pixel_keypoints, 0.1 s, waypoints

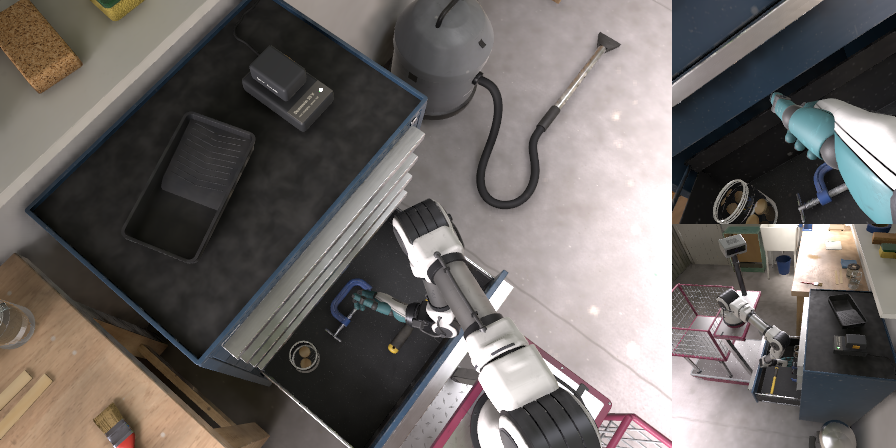R 63 257 1468, -78 55 30, -42 -81 40, 0, tips 64 95 79, 23 80 104, 4 84 111, -13 78 106. Camera 1673, -1 -32 -95

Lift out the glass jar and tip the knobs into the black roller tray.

R527626515498666522494657520t500500500i500499500m500500500r500500499
